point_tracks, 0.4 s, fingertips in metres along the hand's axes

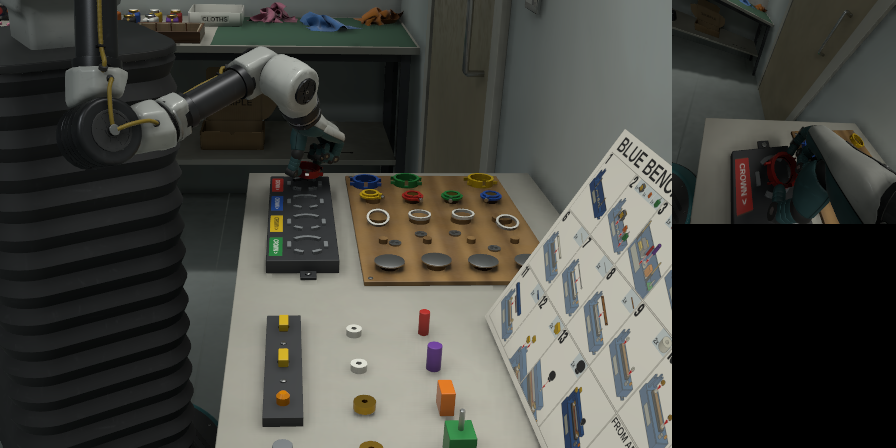R -52 -91 1517, -14 88 46, 56 -32 76, 27, tips 16 18 107, 17 76 107, 6 45 64, -10 42 58, -22 41 52. Base. Camera 551, 2 -92 -39
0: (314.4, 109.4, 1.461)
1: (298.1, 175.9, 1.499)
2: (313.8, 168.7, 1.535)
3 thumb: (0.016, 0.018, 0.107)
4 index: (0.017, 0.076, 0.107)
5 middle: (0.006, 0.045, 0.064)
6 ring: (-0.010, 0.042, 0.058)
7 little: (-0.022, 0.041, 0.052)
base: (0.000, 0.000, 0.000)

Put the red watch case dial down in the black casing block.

0: (312.0, 113.0, 1.462)
1: (297.6, 178.0, 1.506)
2: (308.4, 173.1, 1.531)
3 thumb: (0.016, 0.021, 0.106)
4 index: (0.017, 0.071, 0.106)
6 ring: (-0.010, 0.042, 0.057)
7 little: (-0.021, 0.040, 0.052)
